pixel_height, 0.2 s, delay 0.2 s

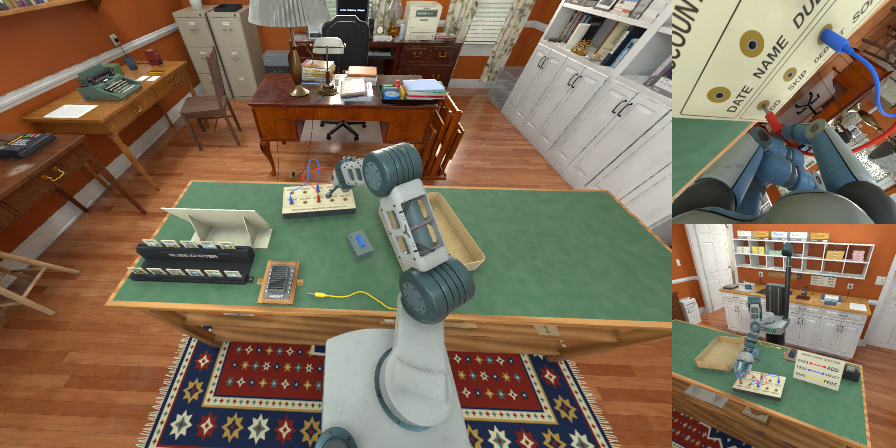R 36 650 789, -1 67 74, -1 -74 67, 0, tips 0 21 130, 9 0 157, 0 -19 96, -10 0 157. Base. Head 1 51. Camera 751, 0 77 63, 100 0 0

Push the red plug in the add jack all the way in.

R343179097t500506495i481500488m500495502r519500489 B500500500 E499500
